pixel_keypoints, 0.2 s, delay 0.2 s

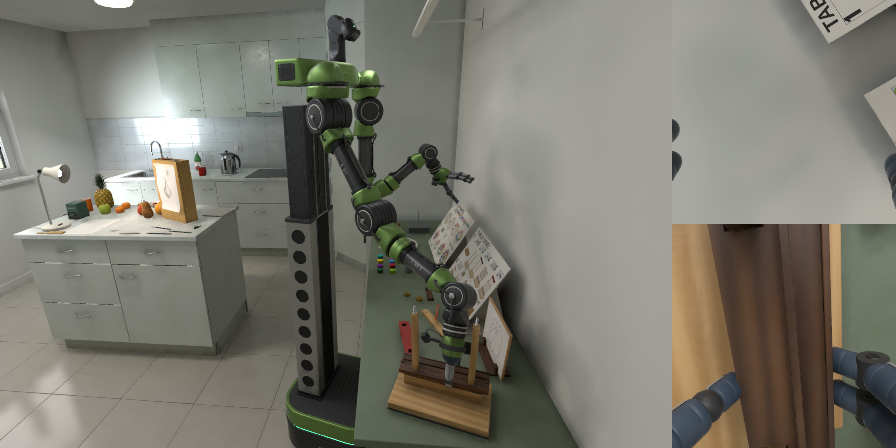R 320 414 1027, 12 84 52, 39 -52 76, 50, tips 0 -33 145, 12 34 147, -12 34 146. L 576 -153 1679, 75 60 -29, -15 57 81, 126, tips 0 75 145, 12 -74 147, -12 -74 147. Base. Camera 1618, -3 -95 -32

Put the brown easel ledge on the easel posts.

R615678502611735508614709497t500531491i500472492m500473493 L603426500 B500500500
